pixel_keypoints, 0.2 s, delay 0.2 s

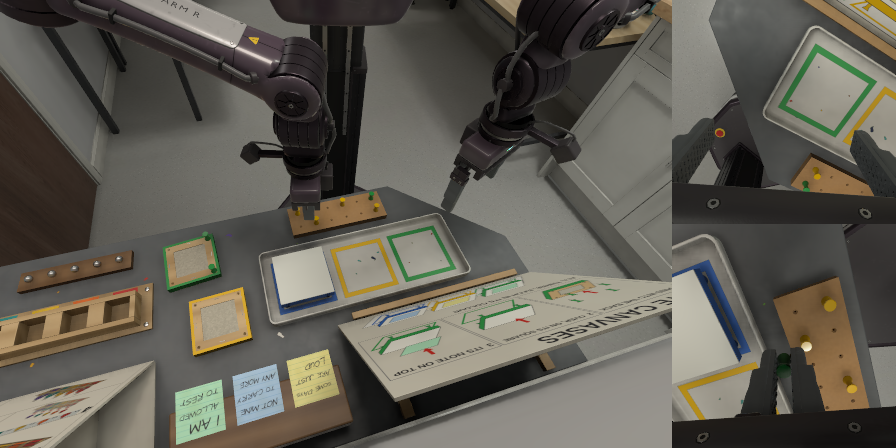R -52 -26 651, -2 56 83, -3 -83 56, 10. L 235 -65 589, -2 56 83, -76 53 -38, 110. Base. Camera 1415, 2 -56 -83

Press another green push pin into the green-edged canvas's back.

R411440452422510463425497455 L661362500 B500500500
